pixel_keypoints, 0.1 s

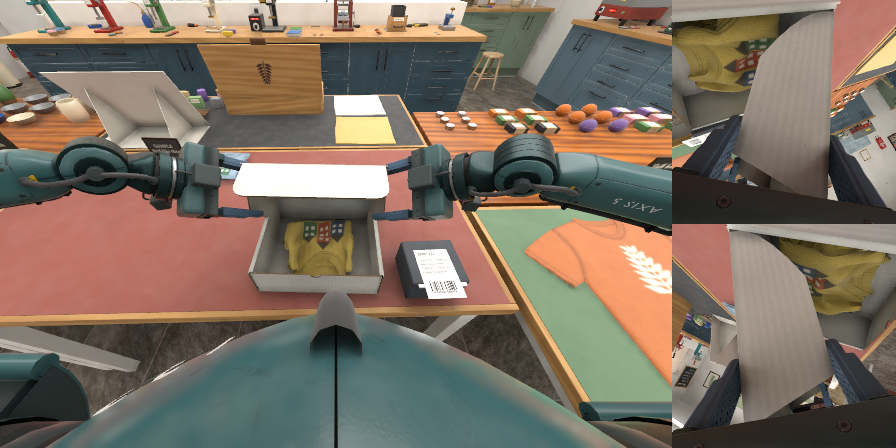R 85 -56 427, -72 8 69, -3 99 -15, 75. L -155 -62 431, 70 6 72, -5 -99 13, 75. Base. Head 0 49. Camera 500, 0 -66 -75

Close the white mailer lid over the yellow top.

R609436507543425508543491504 L347432503420419502420485502 B500500500
